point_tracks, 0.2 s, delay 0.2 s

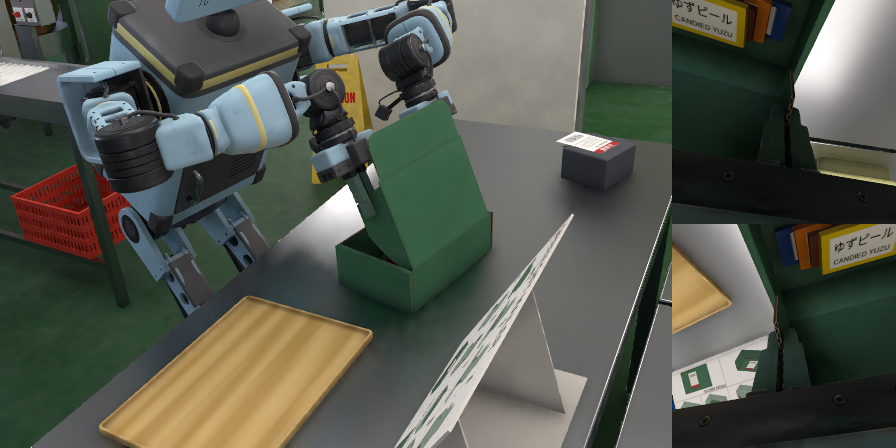R 58 -26 1157, 42 90 13, 69 -41 59, 2. L 212 -119 1300, 42 89 14, 62 -40 68, 2. Base. Camera 710, -8 -87 -48
0: (339.8, 141.9, 1.141)
1: (365.3, 210.3, 1.151)
2: (374.2, 205.0, 1.164)
10: (422.0, 100.9, 1.283)
11: (450.9, 157.7, 1.307)
12: (444.9, 161.8, 1.292)
base: (0.000, 0.000, 0.000)

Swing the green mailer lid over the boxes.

0: (319.9, 164.7, 1.199)
1: (356.3, 223.3, 1.182)
2: (364.0, 218.4, 1.194)
10: (399.6, 122.5, 1.339)
11: (439.4, 170.4, 1.337)
12: (433.9, 174.0, 1.323)
